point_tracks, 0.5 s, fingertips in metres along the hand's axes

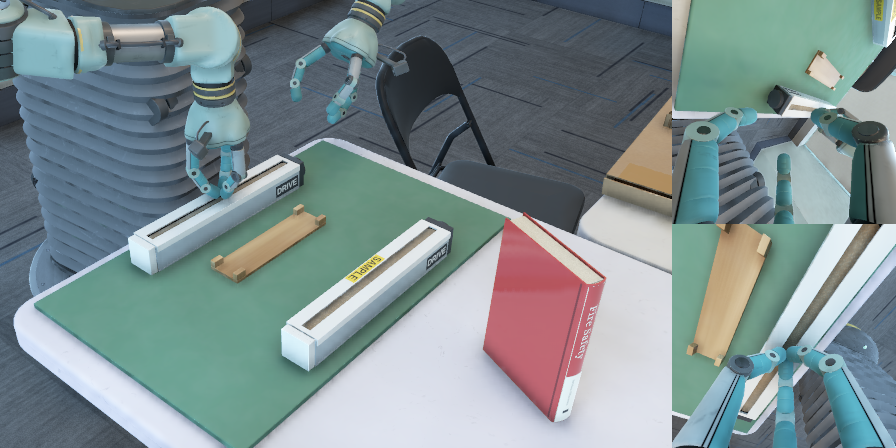R -173 -54 1229, -1 83 56, -77 -36 52, 1, tips 0 -6 147, 8 7 146, -7 7 147. L -23 -198 1344, -45 89 -3, 44 20 -88, 70, tips 0 43 147, 37 -21 147, -37 -22 147. Camera 727, 2 -82 -57
0: (215.7, 116.3, 1.161)
1: (226.4, 189.7, 1.223)
2: (216.7, 185.0, 1.234)
3 thumb: (0.000, -0.006, 0.147)
4 index: (0.008, 0.007, 0.146)
5 middle: (-0.007, 0.007, 0.147)
10: (353.3, 40.3, 1.347)
11: (332.8, 106.2, 1.304)
12: (309.7, 102.5, 1.383)
13 thumb: (0.000, 0.043, 0.147)
14 index: (0.037, -0.021, 0.147)
15 middle: (-0.037, -0.022, 0.147)

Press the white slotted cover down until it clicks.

0: (215.6, 127.1, 1.172)
1: (225.1, 198.9, 1.235)
2: (216.0, 194.3, 1.245)
3 thumb: (0.000, 0.009, 0.138)
4 index: (-0.009, -0.005, 0.135)
5 middle: (0.010, -0.006, 0.135)
10: (353.7, 40.7, 1.346)
11: (333.1, 106.6, 1.304)
12: (310.1, 102.8, 1.383)
14 index: (0.038, -0.021, 0.147)
